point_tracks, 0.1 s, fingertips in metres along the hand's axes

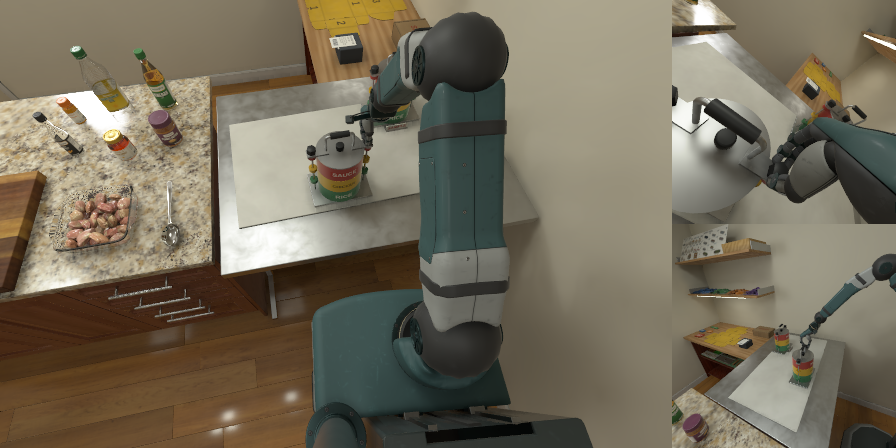R 93 -256 930, 1 59 81, -9 -80 59, 15, tips 16 31 124, 24 58 124, 5 63 125. Base. Head -4 62. Camera 934, 0 -47 -88
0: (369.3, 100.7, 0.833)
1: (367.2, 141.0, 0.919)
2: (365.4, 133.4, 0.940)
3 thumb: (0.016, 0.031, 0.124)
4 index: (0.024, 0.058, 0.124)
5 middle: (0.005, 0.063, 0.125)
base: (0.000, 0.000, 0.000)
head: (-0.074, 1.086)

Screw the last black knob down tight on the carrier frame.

0: (375.4, 101.1, 0.833)
1: (366.8, 139.4, 0.924)
2: (366.9, 134.9, 0.936)
3 thumb: (0.015, 0.050, 0.117)
4 index: (0.022, 0.053, 0.122)
5 middle: (0.006, 0.051, 0.121)
